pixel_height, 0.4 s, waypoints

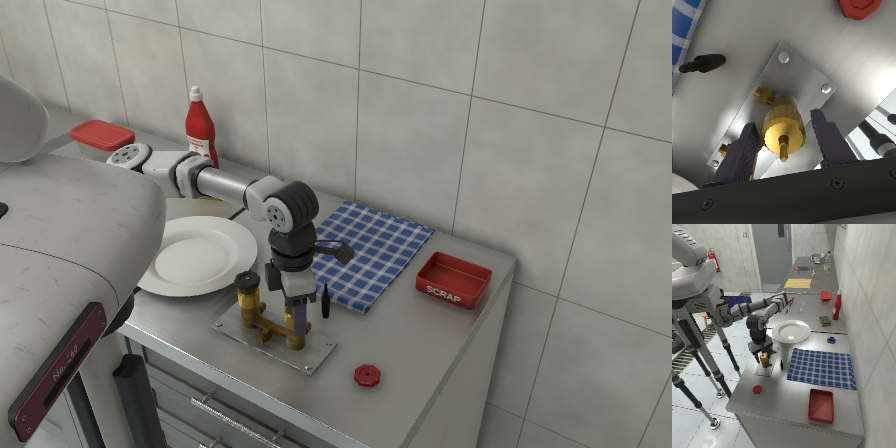R -62 765 815, 0 100 0, 28 0 -96, 54. Base. Camera 841, 1 57 82, 100 -1 0

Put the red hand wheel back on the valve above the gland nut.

R295281155 B500500500
